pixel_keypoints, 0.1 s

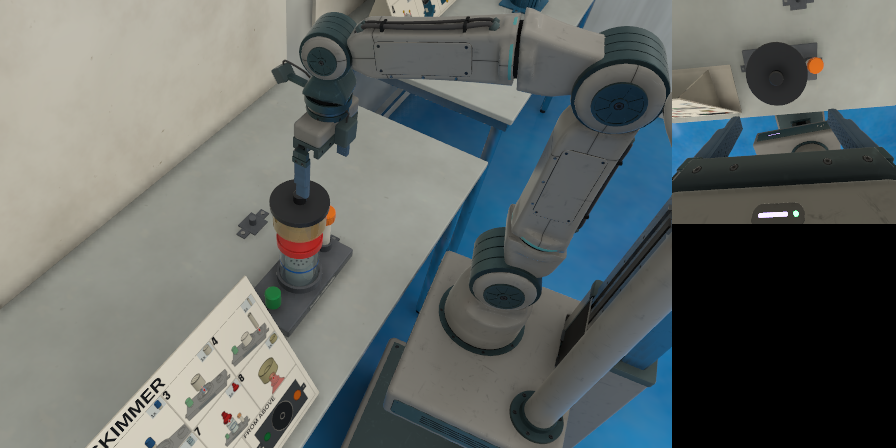R -20 -91 885, -6 64 76, 54 -62 57, 110. Base. Camera 1739, 6 -64 -77

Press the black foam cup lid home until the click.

R494328497467451497510384498 B500500500
